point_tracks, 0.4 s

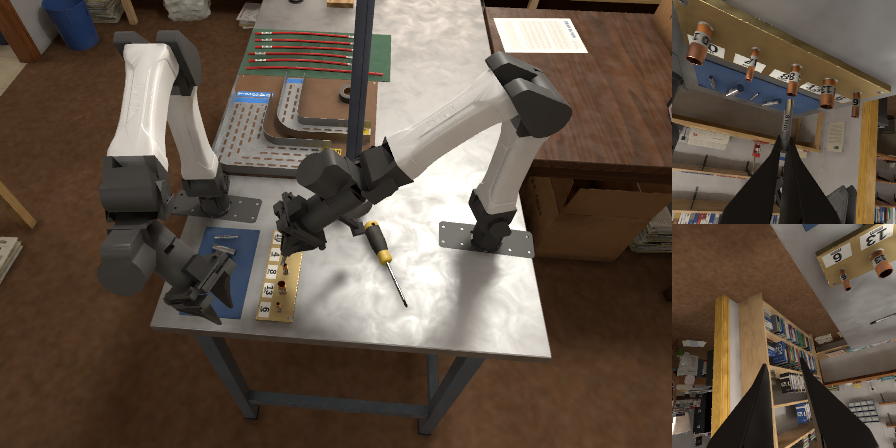R -186 141 739, 63 67 39, 44 -72 53, 30. L -92 50 863, -78 49 39, 22 80 -56, 7. Camera 814, 0 -59 -80
0: (162.2, 263.3, 0.692)
1: (210.9, 323.7, 0.726)
2: (228.6, 298.3, 0.752)
10: (335.7, 218.0, 0.817)
11: (287.1, 255.5, 0.856)
12: (284.8, 243.8, 0.871)

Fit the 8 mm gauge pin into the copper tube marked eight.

0: (162.1, 263.4, 0.691)
1: (211.0, 323.7, 0.726)
2: (228.6, 298.3, 0.752)
10: (337.3, 219.1, 0.821)
11: (289.0, 255.1, 0.862)
12: (287.1, 246.3, 0.874)
